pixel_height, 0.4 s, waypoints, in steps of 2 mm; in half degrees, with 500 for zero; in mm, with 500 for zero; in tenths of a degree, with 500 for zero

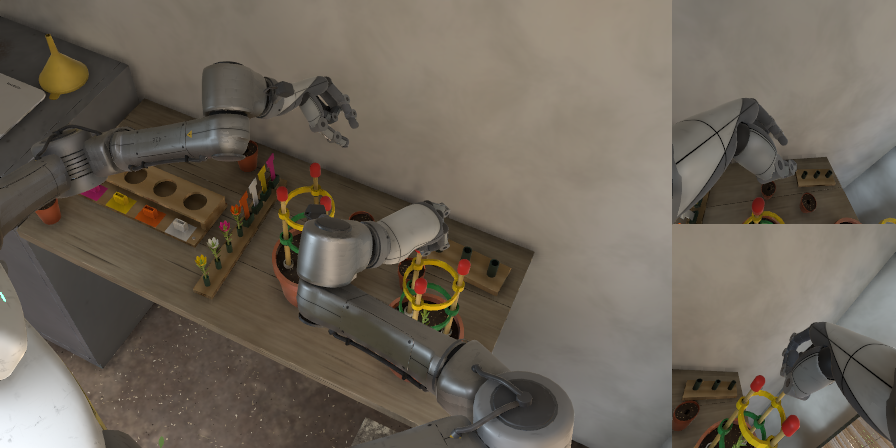R 145 928 662, 36 90 25, 81 -44 40, 0, tips 25 66 94, 24 61 109, 6 43 70, -11 40 63. L 20 893 870, 65 72 -24, -35 1 -94, 15, tips 15 -29 134, 17 -73 135, 7 -47 80, -11 -44 71. Base. Camera 2041, 0 80 60, 100 0 0

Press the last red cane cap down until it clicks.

R454286563522500487500t499499510i499489469m500501499r500500501 L347130573500500500499t500500499i500500500m500500500r500500499 B499500501
